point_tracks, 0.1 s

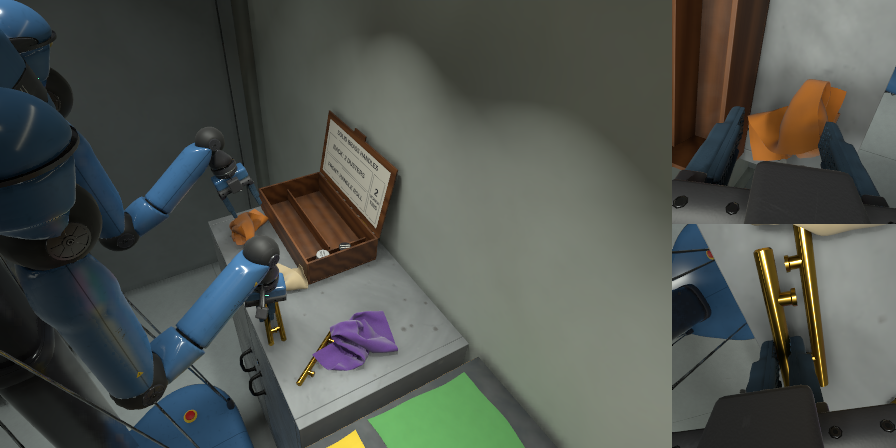R -172 221 1030, -7 72 69, 96 -13 24, 13. L -265 -52 1230, 29 73 62, -84 50 -20, 70. Base. Camera 880, 0 -76 -65
0: (262.8, 282.5, 0.947)
1: (258.2, 314.1, 1.026)
2: (271.7, 311.6, 1.034)
10: (226.5, 172.3, 1.156)
11: (231.2, 212.8, 1.221)
12: (258.2, 197.7, 1.239)
base: (0.000, 0.000, 0.000)

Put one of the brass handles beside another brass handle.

0: (262.6, 282.7, 0.948)
1: (260.3, 313.9, 1.027)
2: (268.5, 312.4, 1.033)
10: (226.6, 172.3, 1.156)
11: (231.2, 212.8, 1.221)
12: (258.3, 197.7, 1.240)
